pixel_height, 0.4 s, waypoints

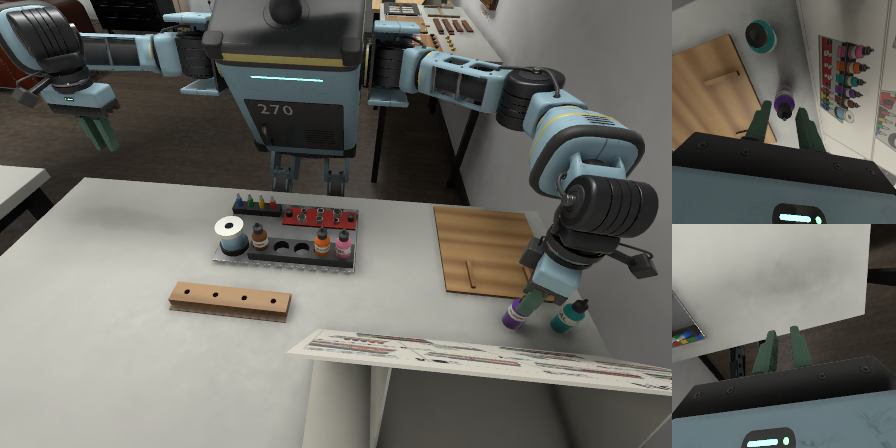R -483 374 602, 0 100 -1, -99 0 15, 19. L 331 464 288, 0 100 0, -59 0 -81, 35. Base. Camera 543, 1 71 70, 100 -2 0

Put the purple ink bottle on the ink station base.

L528298079500500500465
